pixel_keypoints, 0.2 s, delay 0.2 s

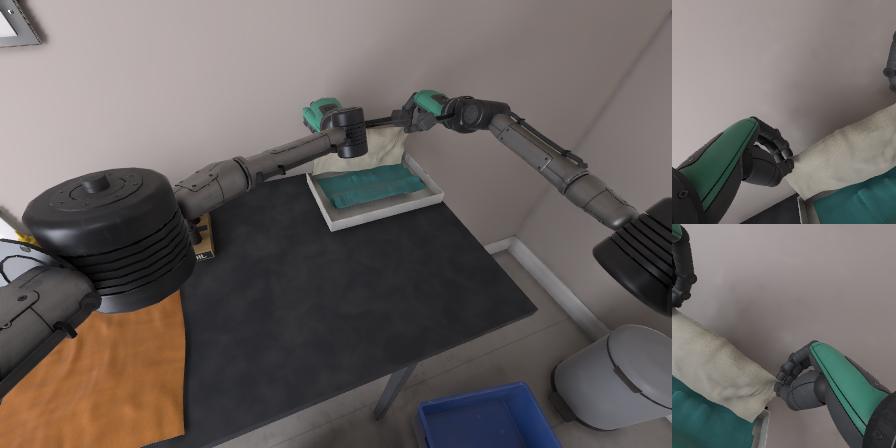R 174 -235 733, -25 26 93, -29 -94 19, 0, tips 17 42 123, 21 56 123, 4 57 125, -10 42 60, -22 40 55. L -15 -199 677, -11 22 97, 29 94 -18, 0, tips 17 -41 123, 22 -55 123, 5 -53 123, -10 -40 66, -21 -39 60. Base. Head -9 41. Camera 512, 2 -68 -74

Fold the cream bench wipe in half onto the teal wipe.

R597308500t500513495i499489495m500500500r500500500l500500500 L499320503t502487495i498510495m500505497r500500500l500500500 B500500500 E499500
